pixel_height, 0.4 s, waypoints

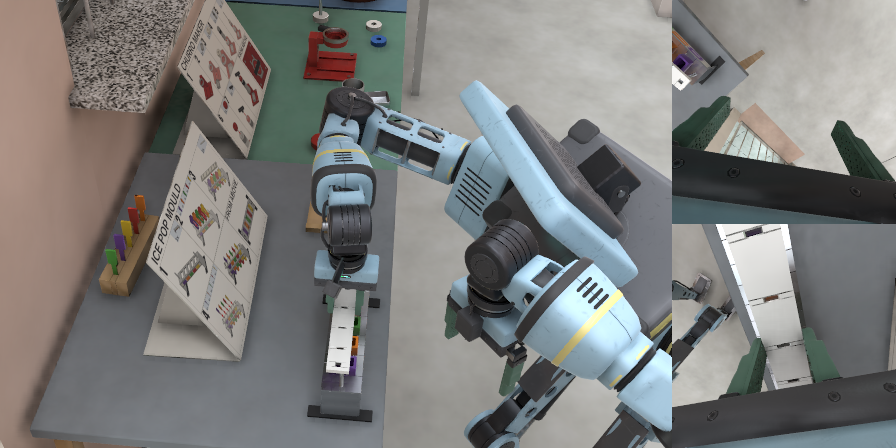R 40 1173 1042, -1 100 0, -100 -1 9, 40. L 224 952 752, 0 100 0, 55 0 -84, 110. Base. Camera 1316, 1 68 73, 100 -2 0

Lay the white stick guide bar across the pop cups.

R346312125500500500491 L478356364 B500500500
